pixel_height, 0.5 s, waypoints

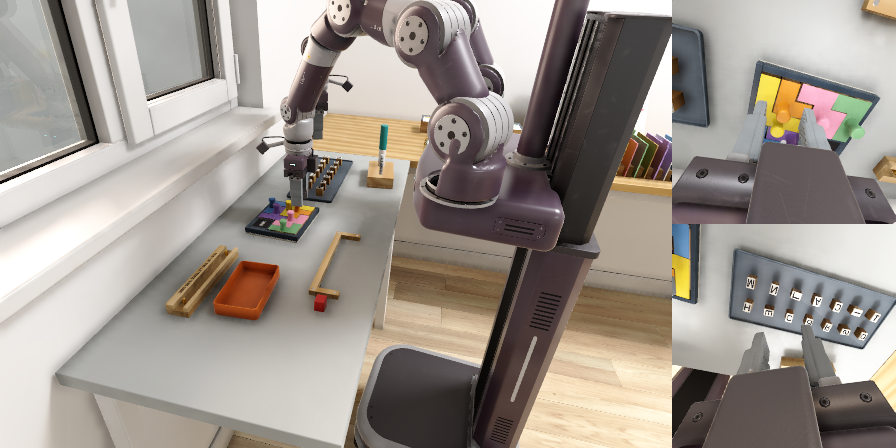R -48 349 1137, 0 100 0, -22 0 97, 38. L -81 457 932, 0 100 0, -20 0 -98, 38. Base. Camera 518, 1 50 87, 100 -3 0

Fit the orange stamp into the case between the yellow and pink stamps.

R315132169500499500500 L300159161500501500500 B500500500
